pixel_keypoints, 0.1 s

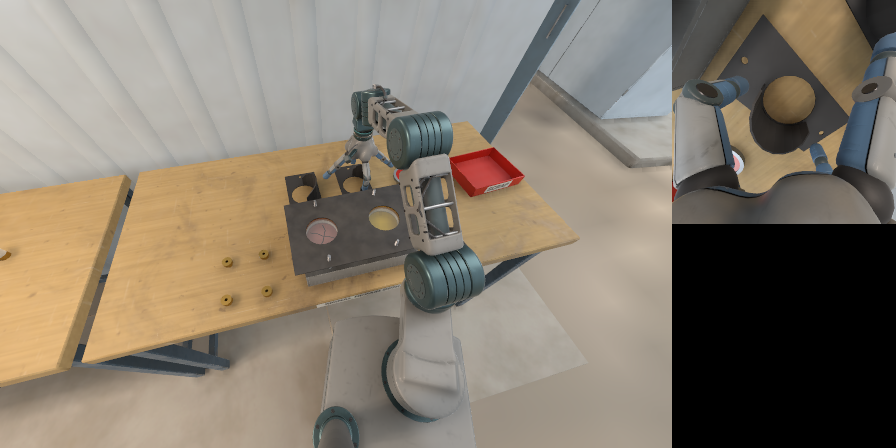R 85 -187 888, 0 57 82, -24 -80 55, 123, tips 0 -71 157, 124 0 138, 0 71 157, -124 0 138. Base. Head 7 55. Camera 686, 0 -57 -82

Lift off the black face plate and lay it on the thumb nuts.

R525370451528431464518396451t500513500i499500501m500489500r500500500 B500500500 E500500
